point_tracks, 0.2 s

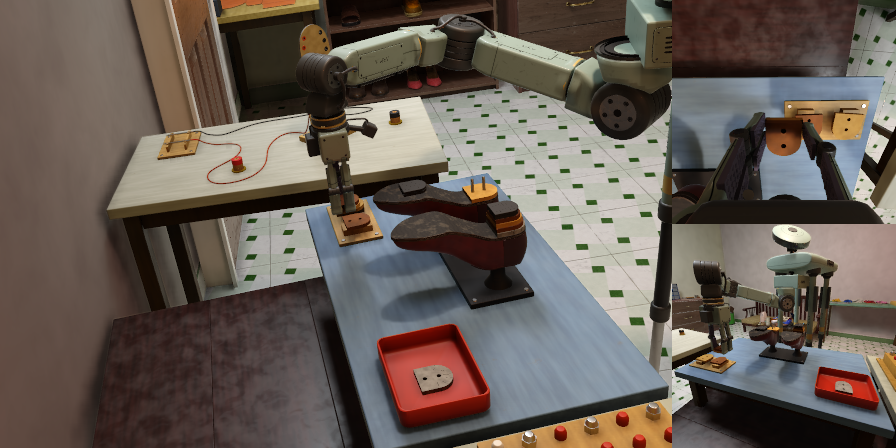R 8 -51 1432, 14 87 48, -15 -46 87, 46. Base. Camera 757, -13 -87 -48
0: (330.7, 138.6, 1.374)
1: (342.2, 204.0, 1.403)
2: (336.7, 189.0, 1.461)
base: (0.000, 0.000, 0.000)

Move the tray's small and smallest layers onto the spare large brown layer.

0: (332.0, 150.1, 1.390)
1: (342.8, 213.4, 1.423)
2: (338.1, 200.4, 1.473)
